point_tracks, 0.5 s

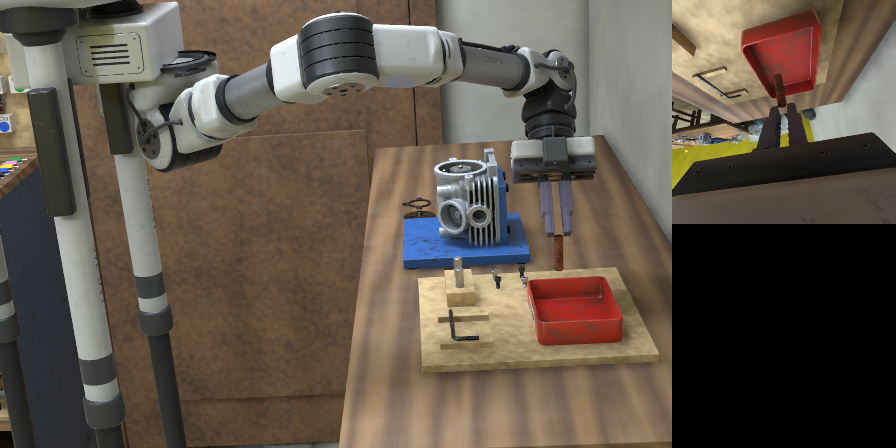R 301 3 1516, 2 95 -32, 99 -5 -9, 11. Base. Camera 657, -8 -94 -32
0: (550.6, 143.7, 1.555)
1: (545.9, 226.1, 1.518)
2: (569.2, 225.0, 1.515)
base: (0.000, 0.000, 0.000)

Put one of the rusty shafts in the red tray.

0: (553.7, 157.8, 1.553)
1: (549.7, 240.7, 1.516)
2: (572.1, 239.6, 1.513)
